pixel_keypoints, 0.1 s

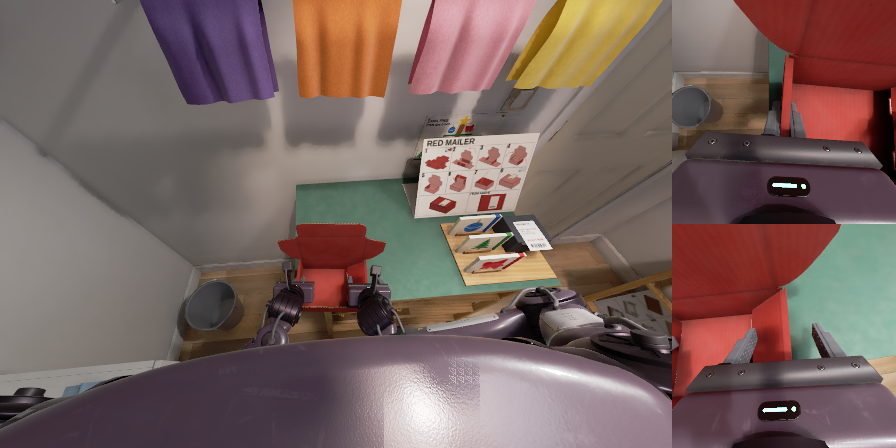R 90 179 710, 1 -15 99, 100 2 0, 80. L -118 186 737, 1 -8 100, 100 0 -1, 9. Base. Head -5 56. Camera 1587, 0 -56 -83

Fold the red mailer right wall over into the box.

R533607527514582524541583523 L456607510467584508461584508 B500500500
